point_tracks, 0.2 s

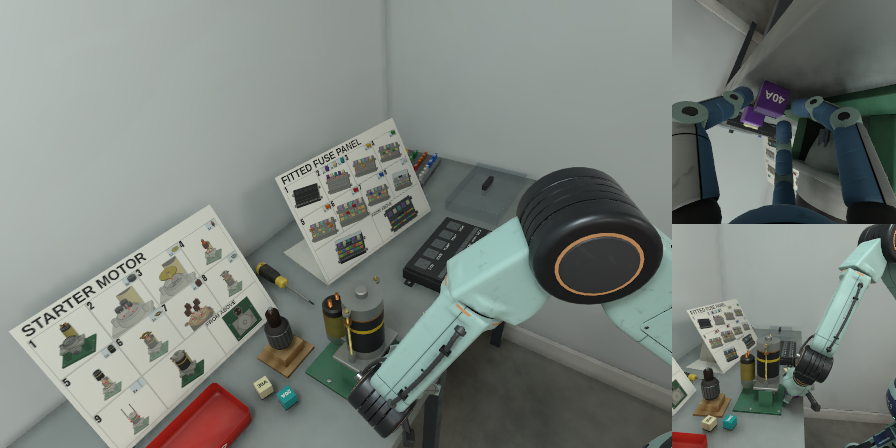R 134 291 831, 28 18 94, -92 -25 32, 36, tips 0 -43 147, 15 8 146, -15 9 146. Base. Camera 774, -10 -79 -60
0: (394.5, 382.0, 0.718)
1: (417.2, 376.4, 0.822)
2: (389.8, 366.1, 0.840)
3: (0.000, -0.043, 0.147)
4: (0.015, 0.008, 0.146)
5: (-0.015, 0.009, 0.146)
base: (0.000, 0.000, 0.000)

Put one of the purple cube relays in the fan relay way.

0: (394.5, 382.0, 0.718)
1: (414.9, 375.5, 0.824)
2: (391.9, 366.9, 0.838)
3: (0.000, -0.038, 0.147)
4: (0.011, 0.007, 0.146)
5: (-0.011, 0.007, 0.146)
